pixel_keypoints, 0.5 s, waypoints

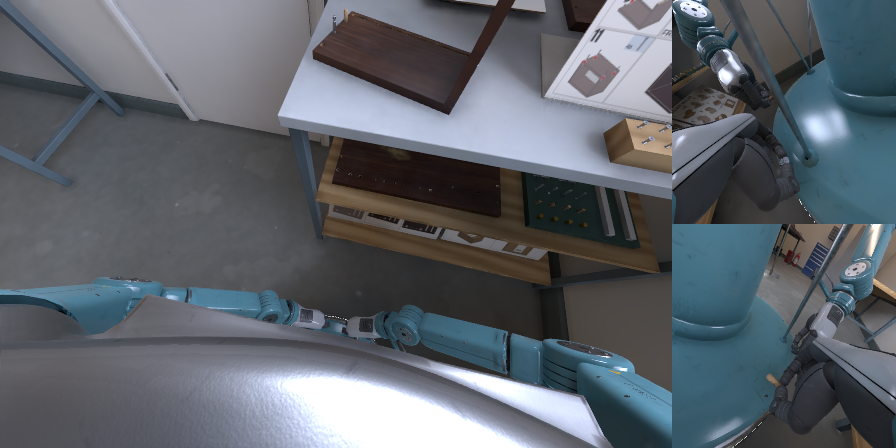R 63 339 697, -3 53 85, -99 -15 6, 0, tips 18 36 106, 19 53 108, 7 45 65. L -70 331 730, 1 53 85, -100 1 0, 2, tips 18 -33 106, 18 -58 108, 7 -43 67. Base. Head 12 69. Camera 1071, 0 -36 -93

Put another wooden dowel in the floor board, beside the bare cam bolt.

Rt500504498i501497498m500500500 L473640474475650478479650478t500494497i501507497m500499496 B500500500
